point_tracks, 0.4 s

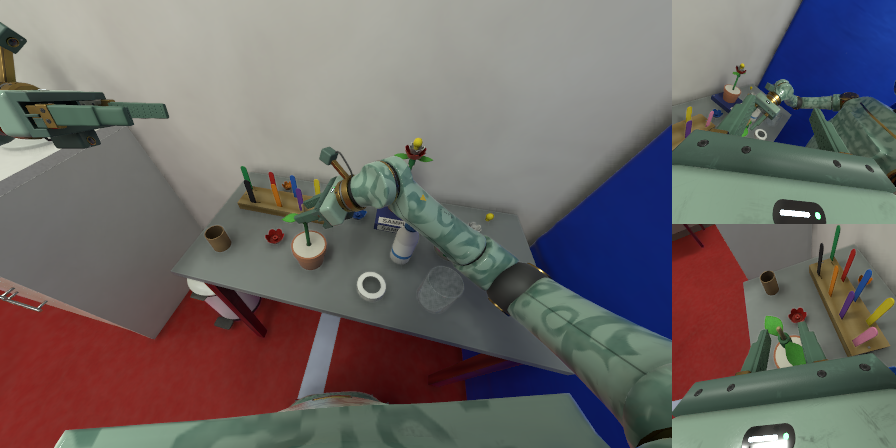R -72 -30 517, -75 20 63, 33 -72 61, 39. L -270 -153 309, 99 -4 12, 13 50 -86, 77. Base. Camera 584, 0 -65 -76
0: (344.2, 195.7, 0.441)
1: (298.4, 219.1, 0.499)
2: (309.0, 201.6, 0.535)
10: (39.2, 110.3, 0.295)
11: (114.2, 115.6, 0.268)
12: (158.7, 109.9, 0.351)
base: (0.000, 0.000, 0.000)

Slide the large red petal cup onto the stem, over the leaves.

0: (356.7, 191.8, 0.424)
1: (307.8, 216.5, 0.481)
2: (318.1, 198.5, 0.518)
10: (61.4, 129.1, 0.314)
11: (140.0, 137.7, 0.295)
12: (171.6, 126.2, 0.376)
